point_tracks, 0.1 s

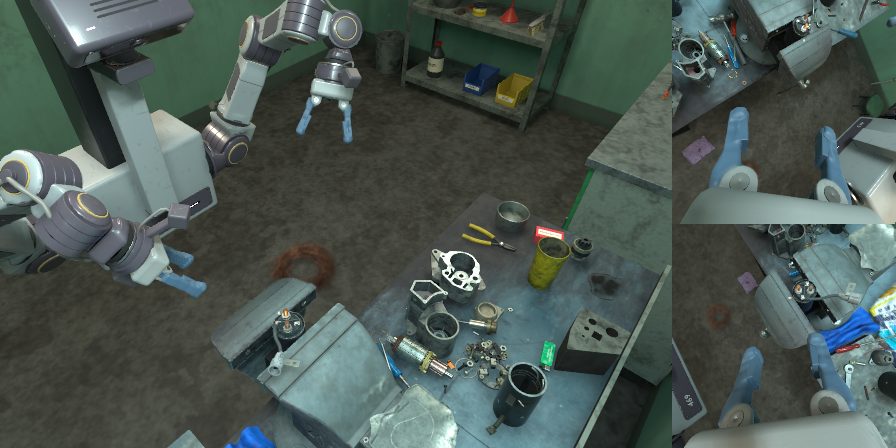R -216 73 680, 51 41 76, 49 58 -65, 49. L -21 -167 852, -17 96 21, -98 -15 -13, 72. Base. Camera 919, -1 -72 -69
0: (116.6, 241.5, 0.589)
1: (181.0, 257.8, 0.702)
2: (194.3, 288.6, 0.658)
10: (334.8, 64.5, 0.827)
11: (298.8, 127.7, 0.846)
12: (348.1, 136.3, 0.858)
base: (0.000, 0.000, 0.000)

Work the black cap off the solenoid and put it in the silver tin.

0: (171.8, 252.9, 0.616)
1: (230.0, 271.9, 0.723)
2: (237.0, 306.2, 0.675)
10: (334.9, 64.4, 0.827)
11: (298.9, 127.6, 0.846)
12: (348.1, 136.3, 0.858)
